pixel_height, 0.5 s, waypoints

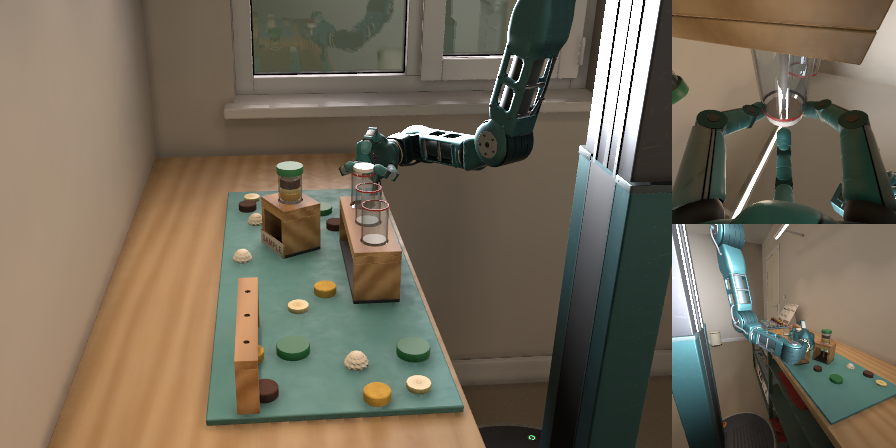R 59 496 1445, -27 -28 -92, 87 -48 -10, 37, tips 0 -30 152, 27 16 152, -16 9 149. Base. Camera 703, 0 40 92, 100 0 0

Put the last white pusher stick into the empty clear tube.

R364158206500500500502t500499500i501501500m498501500 B500500500
